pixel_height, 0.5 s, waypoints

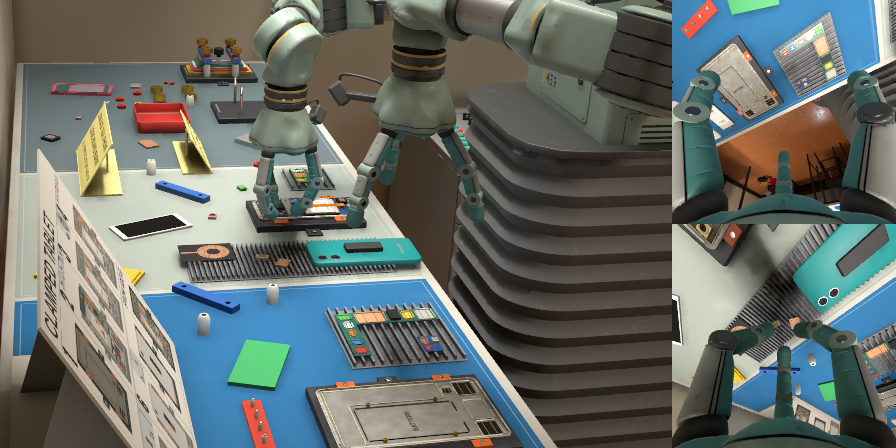R -44 606 1484, 0 100 0, 49 0 -87, 26, tips 0 -21 147, 18 11 147, -18 11 146. L 109 475 1203, 0 100 0, -22 0 97, 142, tips 0 82 147, 71 -41 147, -71 -41 147. Base. Camera 696, 2 39 92, 100 -6 0

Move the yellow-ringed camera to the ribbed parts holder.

R275188090500432500499t500500500i500500500m500500500 L406198221 B500500500
